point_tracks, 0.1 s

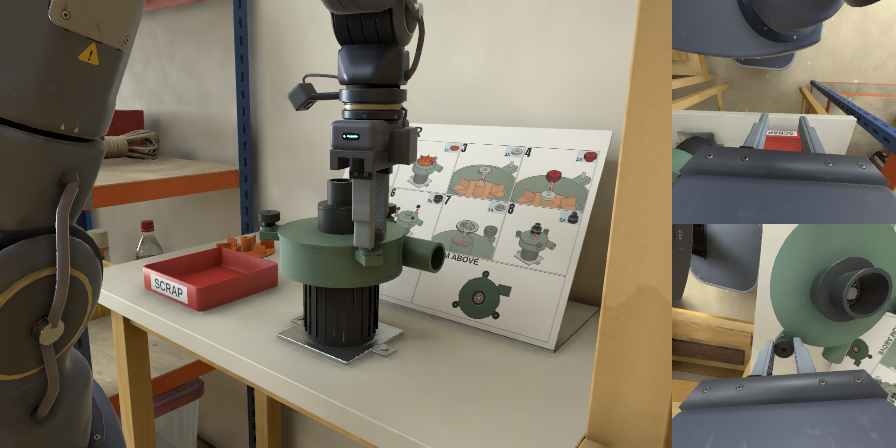R 38 9 587, 0 97 22, 42 -20 88, 27. L -341 -37 704, 0 97 23, -72 -16 68, 42. Base. Camera 304, 0 -97 -23
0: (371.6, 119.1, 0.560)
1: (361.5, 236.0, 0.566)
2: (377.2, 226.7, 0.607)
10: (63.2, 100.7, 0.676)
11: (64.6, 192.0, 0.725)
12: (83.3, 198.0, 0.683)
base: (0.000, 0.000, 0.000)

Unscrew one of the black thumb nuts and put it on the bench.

0: (371.3, 119.8, 0.559)
1: (370.5, 234.3, 0.576)
2: (368.3, 229.9, 0.595)
10: (63.1, 100.6, 0.676)
11: (64.5, 191.9, 0.724)
12: (83.2, 197.9, 0.682)
